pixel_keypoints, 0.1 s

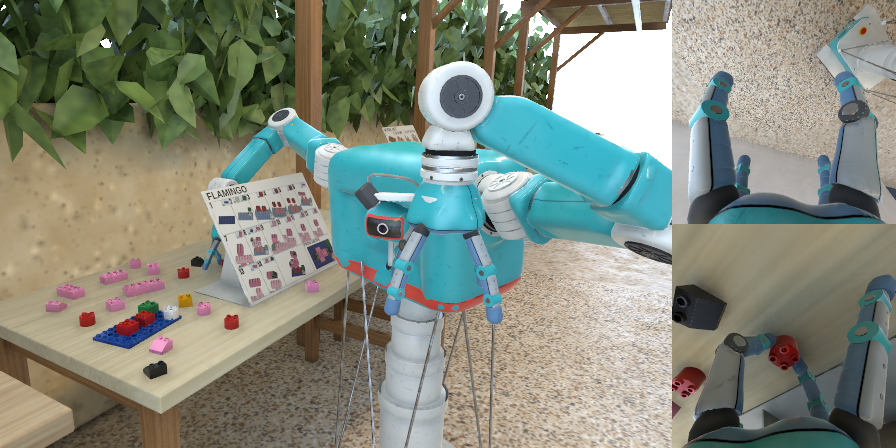R -321 111 1480, -1 97 24, 91 11 -41, 29, tips 0 -21 123, 95 0 110, 0 21 124, -96 0 108. L 119 76 572, -1 97 24, -58 -20 79, 126, tips 0 73 123, 73 0 123, 0 -73 123, -73 0 123. Base. Camera 482, 1 -97 -24

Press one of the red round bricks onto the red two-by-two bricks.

R389490497386548495395551499t500504498i500500499m500492497r500500500 L610443500 B500500500
